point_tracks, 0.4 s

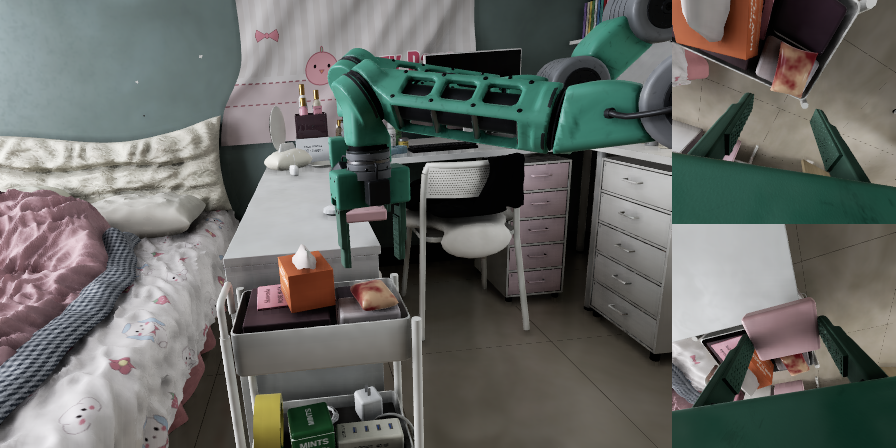R 52 -29 893, 7 96 27, 100 -9 5, 83. L 58 52 720, 7 96 27, 96 -14 23, 76. Base. Camera 1033, -7 -96 -28
0: (358.3, 145.1, 0.860)
1: (335.2, 210.0, 0.891)
2: (388.3, 205.5, 0.896)
10: (368.4, 180.4, 0.687)
11: (401.2, 251.8, 0.731)
12: (342.7, 261.2, 0.709)
base: (0.000, 0.000, 0.000)

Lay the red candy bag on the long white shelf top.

0: (355.6, 142.1, 0.894)
1: (334.9, 204.5, 0.925)
2: (383.1, 200.4, 0.930)
10: (366.6, 188.4, 0.722)
11: (397.7, 256.2, 0.766)
12: (341.8, 265.0, 0.744)
